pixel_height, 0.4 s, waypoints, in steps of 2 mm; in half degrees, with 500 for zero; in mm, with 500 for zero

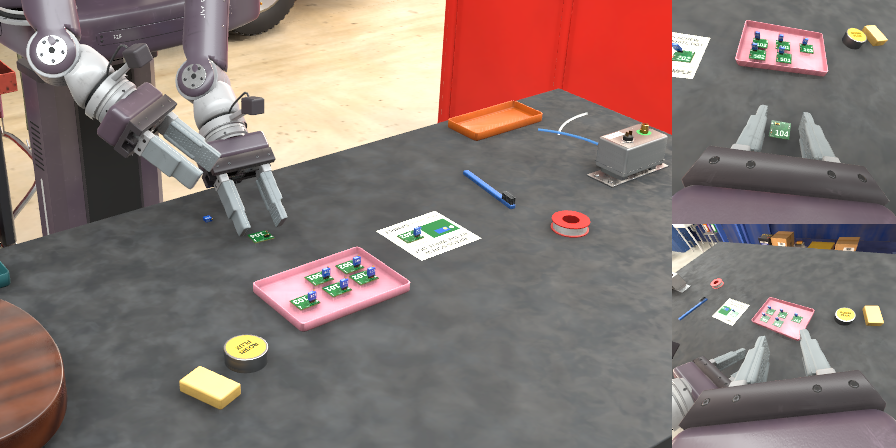R -161 572 1203, 80 53 -27, -33 0 -95, 44. L -92 694 1291, 40 63 -66, -86 0 -52, 46. Camera 1585, 1 48 88, 100 -2 0

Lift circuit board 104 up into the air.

L260224440500501500500
